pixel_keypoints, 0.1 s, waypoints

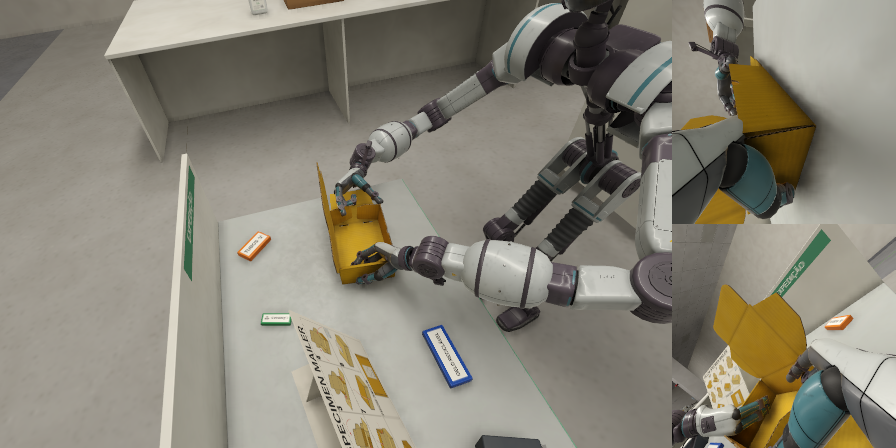R 77 -60 1203, 38 76 -53, -93 29 -24, 80, tips 21 -14 151, 22 118 155, 9 54 93. L 71 154 1074, -73 60 32, 18 62 -76, 6, tips 22 -46 152, 30 -73 154, 6 -73 154. Base. Camera 904, -8 -70 -71

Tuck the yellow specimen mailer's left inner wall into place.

R507436501533468499508479503t500501500i499500500m499500501 L556550516524585520523577512t499495499i500506498m500502499 B500500500
